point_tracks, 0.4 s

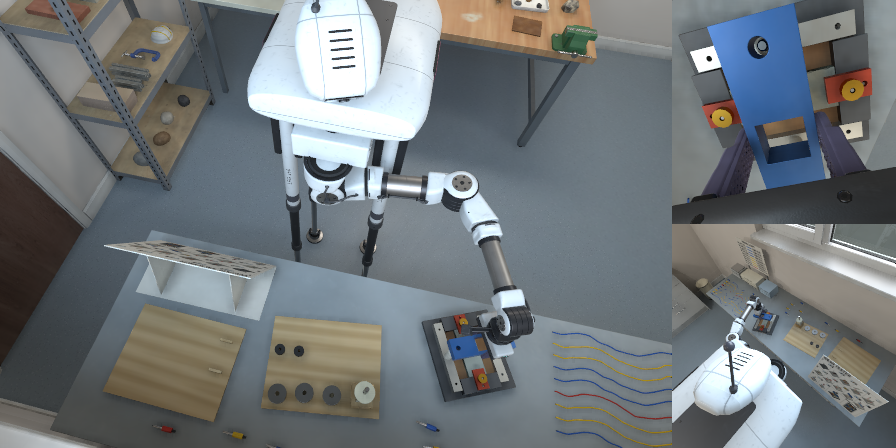R 408 336 1135, -4 49 87, -18 -86 48, 54. Base. Camera 1284, 3 -49 -87
0: (497.0, 331.9, 1.031)
1: (485.3, 356.4, 1.117)
2: (475.9, 330.1, 1.153)
base: (0.000, 0.000, 0.000)

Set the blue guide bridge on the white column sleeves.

0: (495.2, 332.5, 1.039)
1: (483.1, 355.0, 1.128)
2: (475.1, 332.4, 1.158)
